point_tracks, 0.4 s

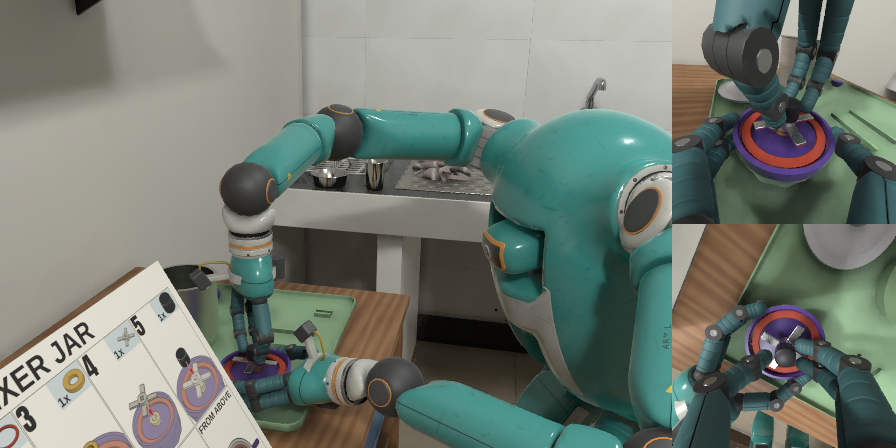R -116 176 917, 0 95 31, -41 -29 87, 25, tips 0 -21 145, 12 20 147, -12 20 146. L -110 212 924, -78 6 63, 58 -32 75, 96, tips 0 58 146, 12 -56 147, -12 -54 147. Base. Camera 533, 0 -95 -32
0: (250.7, 268.5, 0.879)
1: (258.9, 353.5, 0.897)
2: (249.5, 339.4, 0.936)
3: (0.000, -0.021, 0.145)
4: (0.012, 0.020, 0.147)
5: (-0.012, 0.020, 0.146)
10: (322.1, 377.5, 0.849)
11: (284.0, 350.9, 0.967)
12: (230.4, 390.7, 0.881)
13: (0.000, 0.058, 0.146)
14: (0.012, -0.056, 0.147)
15: (-0.012, -0.054, 0.147)
base: (0.000, 0.000, 0.000)

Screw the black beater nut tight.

0: (250.1, 268.7, 0.879)
1: (256.4, 352.2, 0.901)
2: (250.6, 341.0, 0.932)
3: (0.000, -0.016, 0.145)
4: (0.012, 0.015, 0.147)
5: (-0.012, 0.014, 0.147)
10: (322.0, 378.2, 0.849)
11: (280.7, 354.1, 0.962)
12: (234.2, 388.9, 0.886)
13: (0.000, 0.031, 0.146)
14: (0.012, -0.035, 0.147)
15: (-0.012, -0.033, 0.147)
